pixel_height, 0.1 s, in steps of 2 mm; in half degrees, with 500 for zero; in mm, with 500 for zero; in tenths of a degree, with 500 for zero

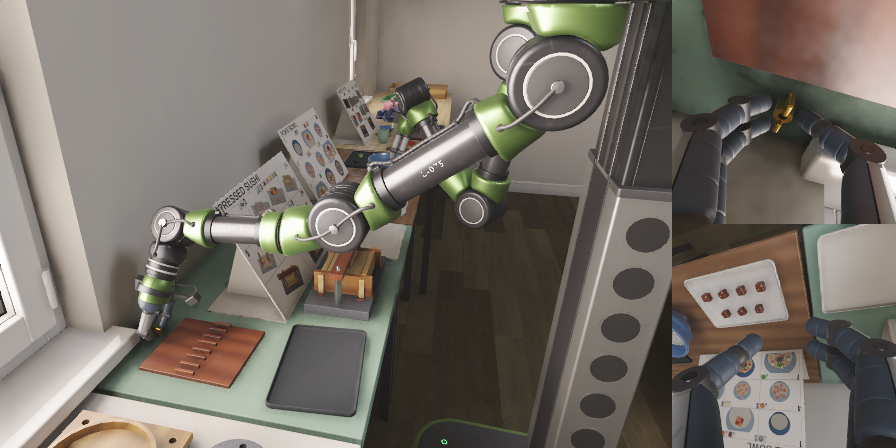R 194 417 1433, -17 96 24, -38 17 -91, 39, tips 0 -29 145, 12 28 146, -12 28 146. L -381 617 839, -27 94 21, -16 17 -97, 23, tips 0 20 146, 12 -19 147, -12 -19 147. Base. Camera 1428, 0 41 91, 100 0 0

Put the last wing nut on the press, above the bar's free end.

R398155505500500500501t500500500i500500500m500500500 L153327405500500500501t500500500i500500499m500500500 B500500500
